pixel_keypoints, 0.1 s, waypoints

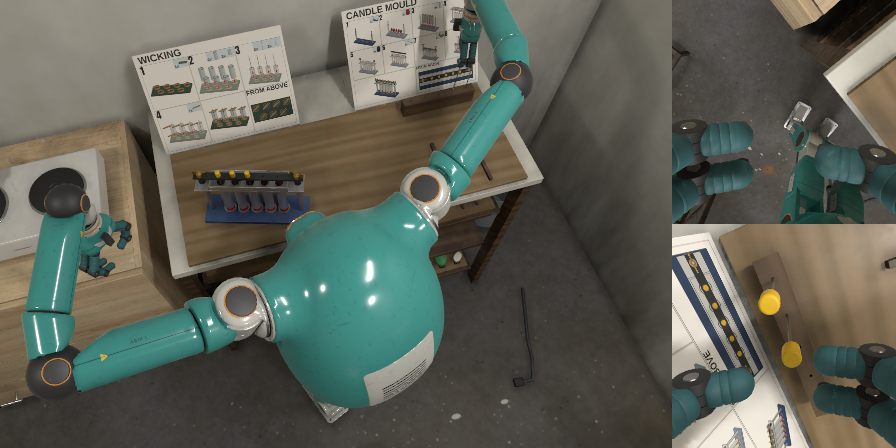R 362 -478 1533, 1 46 89, -4 89 -46, 31, tips 0 -25 130, 12 23 131, -12 23 131. L -488 71 1185, 1 47 88, 46 -79 41, 32, tips 0 25 129, 12 -24 131, -12 -24 131. Base. Camera 2193, -2 -47 -88

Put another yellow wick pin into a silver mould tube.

R631211513622250511623267513t500500500i500500500m500501500 L258510500289531502272562500t500501500i500499500m500499500 B500500500
